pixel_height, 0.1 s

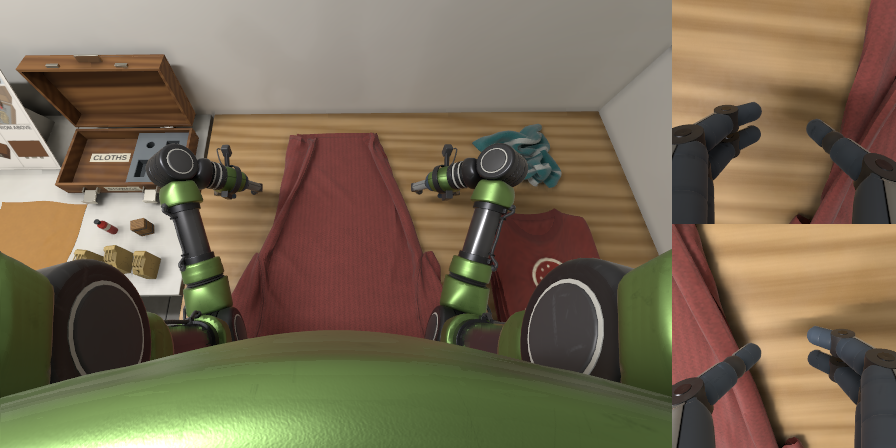R 256 729 390, 0 96 27, 100 0 0, 40, tips 0 -29 145, 12 28 146, -12 28 146. L -251 728 388, 0 96 27, 100 0 0, 39, tips 0 29 145, 12 -28 147, -12 -28 147. Base. Head 0 68. Camera 806, 0 93 37, 100 0 0

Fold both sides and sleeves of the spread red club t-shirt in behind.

R431192076500500500499t500500500i500500500m500500500 L240192078501500500499t500500500i500499500m500500500 B500500500 E500499
